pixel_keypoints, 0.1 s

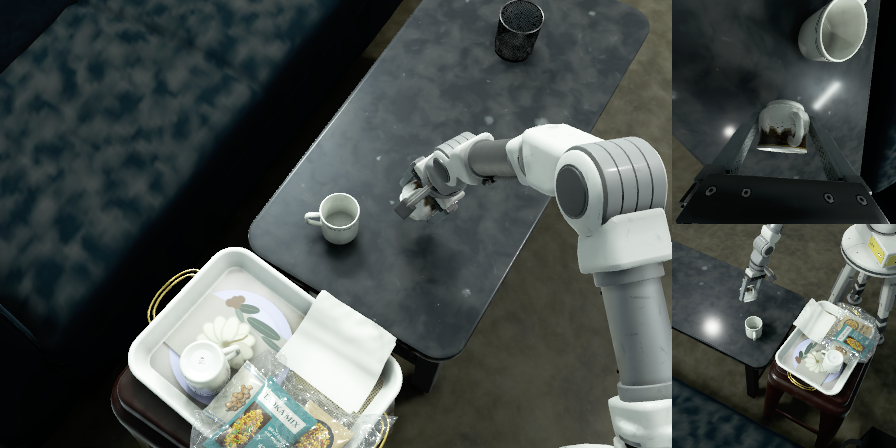R 143 -40 1352, -14 20 97, -57 -82 9, 69. Camera 1268, -1 -45 -89

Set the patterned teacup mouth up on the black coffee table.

R589431507600467511566420508
